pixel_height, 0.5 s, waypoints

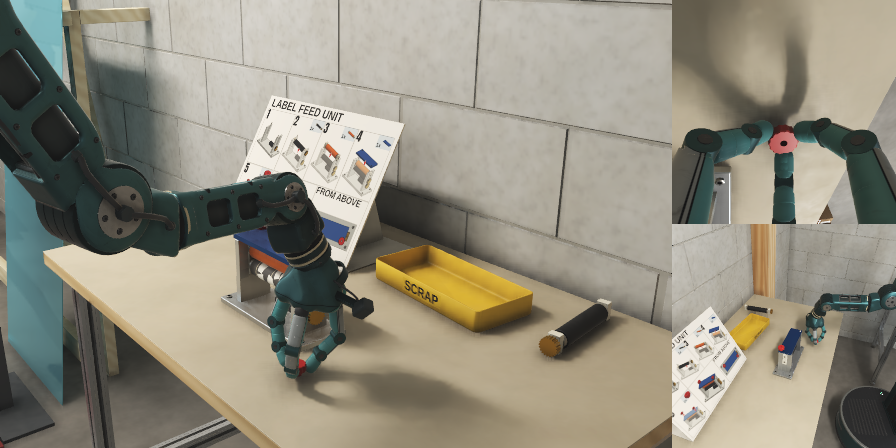R -56 527 915, -19 98 -7, -93 -20 -32, 22, tips 0 -20 152, 16 9 152, -16 9 152. Base. Camera 552, 0 33 94, 100 0 0

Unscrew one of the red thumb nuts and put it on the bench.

R295365020500500500486t500504498i495498497m505498497 B499500500
